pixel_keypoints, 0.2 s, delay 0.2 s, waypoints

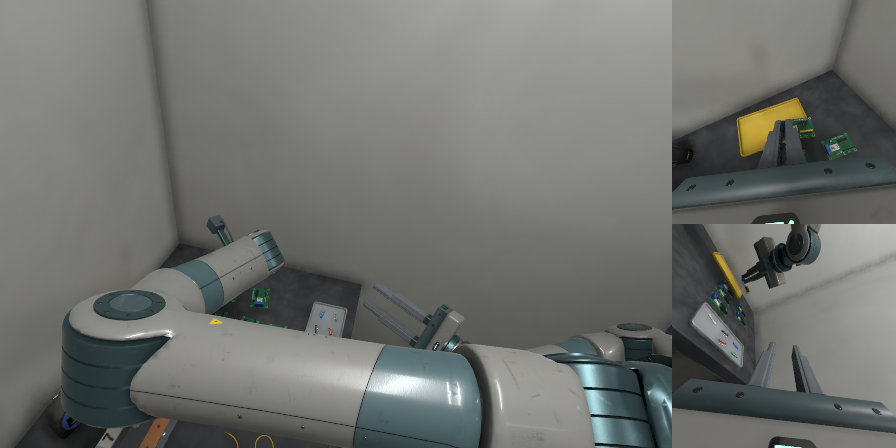R 80 149 855, -76 -51 41, 46 -86 -21, 30. L -311 139 876, -70 33 63, 48 -45 76, 7. Camera 744, 12 -79 -60

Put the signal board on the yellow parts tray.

R586661500532621500544591500 L361603525333616513327626520
